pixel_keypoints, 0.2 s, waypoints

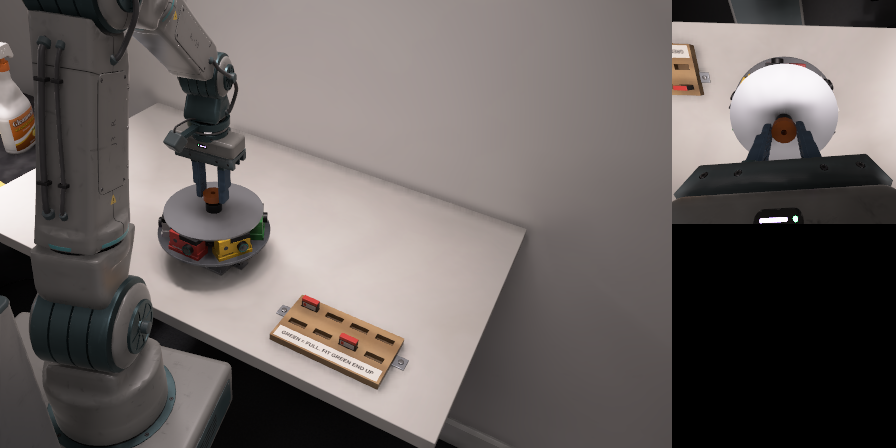R -219 -56 1053, -8 79 61, -93 -27 24, 34. Camera 759, 8 -79 -61

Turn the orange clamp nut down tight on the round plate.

R373363501381462492373442509
